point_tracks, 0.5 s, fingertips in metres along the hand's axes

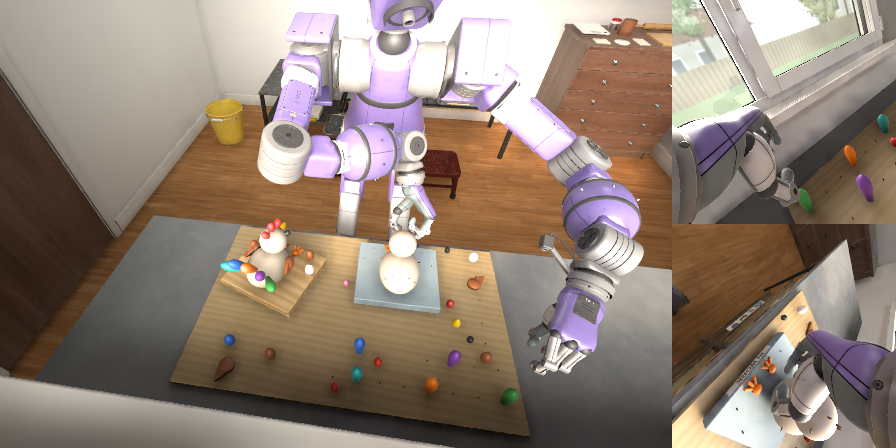R 168 30 861, -44 85 27, 90 43 13, 10, tips 18 29 106, 18 65 107, 6 43 74, -10 41 66. L 326 225 576, -36 81 46, 41 -31 86, 26, tips 17 -18 106, 16 -75 108, 6 -43 74, -10 -40 66. Base. Camera 728, 0 -70 -72
0: (426.8, 192.9, 0.828)
1: (396.8, 232.4, 0.859)
2: (407.2, 237.4, 0.863)
3 thumb: (0.018, 0.029, 0.106)
4 index: (0.018, 0.065, 0.107)
5 middle: (0.006, 0.043, 0.074)
6 ring: (-0.010, 0.041, 0.066)
10: (578.8, 307.3, 0.520)
11: (528.6, 348.7, 0.595)
12: (530.6, 366.3, 0.556)
13 thumb: (0.017, -0.018, 0.106)
14 index: (0.016, -0.075, 0.108)
15 middle: (0.006, -0.043, 0.074)
16 ring: (-0.010, -0.040, 0.066)
base: (0.000, 0.000, 0.000)

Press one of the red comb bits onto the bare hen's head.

0: (419.1, 179.1, 0.807)
1: (388.5, 220.0, 0.837)
2: (399.1, 225.3, 0.841)
5 middle: (0.006, 0.044, 0.074)
10: (578.3, 307.4, 0.520)
11: (528.2, 348.6, 0.596)
12: (530.2, 366.4, 0.556)
13 thumb: (0.016, -0.018, 0.107)
14 index: (0.016, -0.076, 0.108)
16 ring: (-0.010, -0.040, 0.065)
